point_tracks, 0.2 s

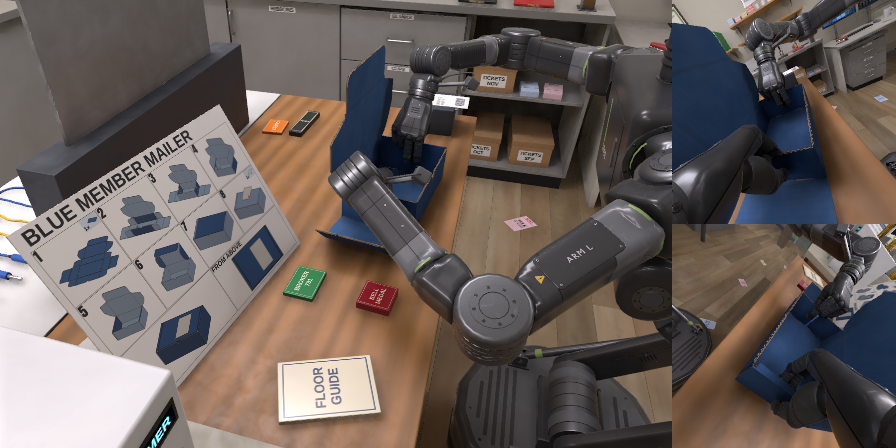R 183 -151 1212, 0 73 68, -39 63 -67, 6, tips 16 32 125, 23 54 124, 6 53 124, -10 42 50, -22 42 51. L 104 -24 1034, 25 65 72, -9 76 -65, 0, tips 9 -47 122, 16 -57 126, 7 -45 62, -10 -42 55, -22 -41 51. Base. Camera 637, 0 -81 -59
0: (419.1, 113.0, 1.130)
1: (415.0, 155.0, 1.221)
2: (411.7, 161.2, 1.203)
3: (0.016, 0.032, 0.125)
4: (0.023, 0.054, 0.124)
5: (0.006, 0.053, 0.124)
6: (-0.010, 0.042, 0.050)
7: (-0.022, 0.042, 0.051)
10: (376.1, 167.0, 0.947)
11: (387.3, 214.5, 1.027)
12: (387.6, 207.1, 1.040)
13: (0.009, -0.047, 0.122)
14: (0.016, -0.057, 0.126)
15: (0.007, -0.045, 0.062)
16: (-0.010, -0.042, 0.055)
17: (-0.022, -0.041, 0.051)
base: (0.000, 0.000, 0.000)

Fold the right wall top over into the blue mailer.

0: (417.4, 122.0, 1.151)
1: (415.6, 164.0, 1.238)
2: (413.1, 168.7, 1.224)
3: (0.016, 0.035, 0.124)
4: (0.023, 0.054, 0.125)
5: (0.006, 0.052, 0.124)
6: (-0.010, 0.042, 0.052)
7: (-0.021, 0.042, 0.051)
10: (375.3, 173.0, 0.957)
11: (388.4, 220.4, 1.034)
12: (388.6, 213.1, 1.047)
13: (0.017, -0.059, 0.117)
14: (0.019, -0.038, 0.118)
15: (0.006, -0.045, 0.062)
16: (-0.010, -0.042, 0.056)
17: (-0.021, -0.041, 0.052)
